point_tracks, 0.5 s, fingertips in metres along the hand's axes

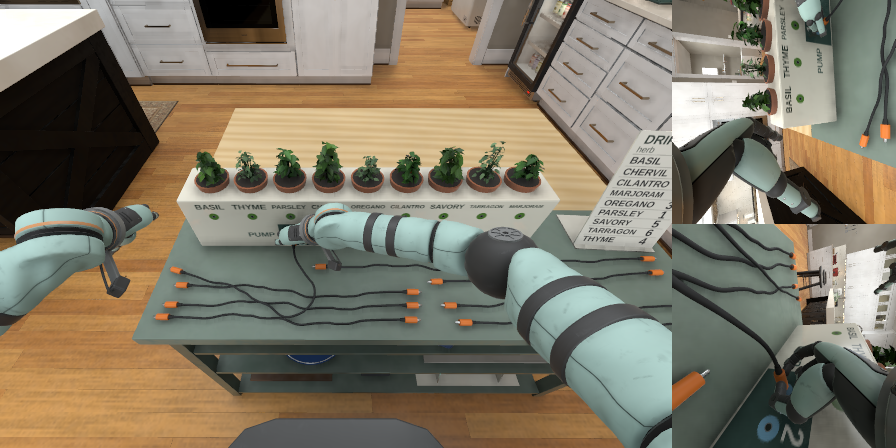R -101 38 736, -1 11 99, -100 2 -1, 1, tips 16 33 89, 18 54 91, 5 38 53. L -375 15 544, -58 29 76, -44 68 -59, 61, tips 13 11 103, 13 -89 104, 5 -36 63. Base. Head 0 45. Camera 1411, 0 -65 -76
0: (287.5, 235.0, 0.617)
1: (298.9, 238.1, 0.737)
2: (290.7, 238.2, 0.736)
3 thumb: (0.016, 0.033, 0.089)
4 index: (0.018, 0.054, 0.091)
5 middle: (0.005, 0.038, 0.053)
10: (136.6, 210.6, 0.452)
11: (113.3, 247.1, 0.520)
12: (150.3, 216.7, 0.568)
13 thumb: (0.013, 0.011, 0.103)
14 index: (0.013, -0.089, 0.104)
15 middle: (0.005, -0.036, 0.063)
base: (0.000, 0.000, 0.000)
head: (0.000, 0.778)

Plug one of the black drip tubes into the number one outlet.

0: (287.0, 233.6, 0.621)
1: (298.1, 236.9, 0.740)
2: (290.2, 237.1, 0.740)
3 thumb: (0.017, 0.047, 0.080)
4 index: (0.017, 0.039, 0.082)
10: (136.8, 210.5, 0.453)
11: (113.5, 246.9, 0.521)
12: (150.5, 216.6, 0.568)
13 thumb: (0.013, 0.010, 0.103)
